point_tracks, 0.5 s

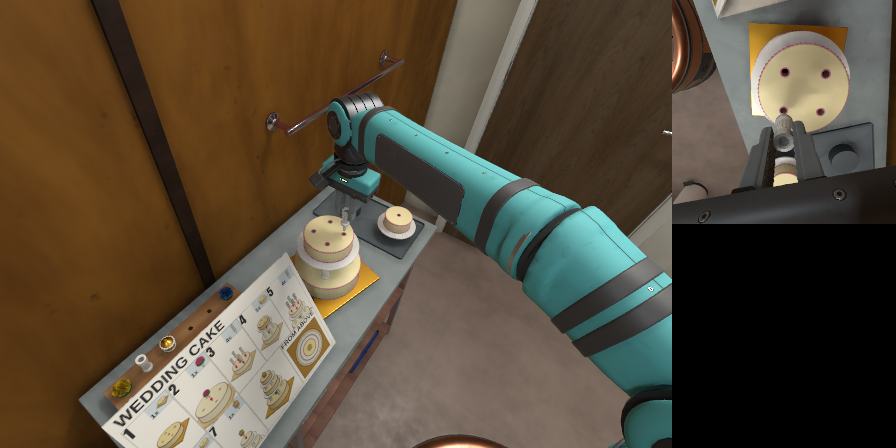R 23 -25 753, -5 69 72, -83 -44 35, 18. Camera 763, 6 -69 -72
0: (350.0, 167.4, 0.666)
1: (352.7, 215.2, 0.746)
2: (338.1, 207.8, 0.760)

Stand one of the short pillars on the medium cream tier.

0: (349.3, 172.5, 0.674)
1: (351.0, 218.8, 0.755)
2: (338.4, 212.3, 0.767)
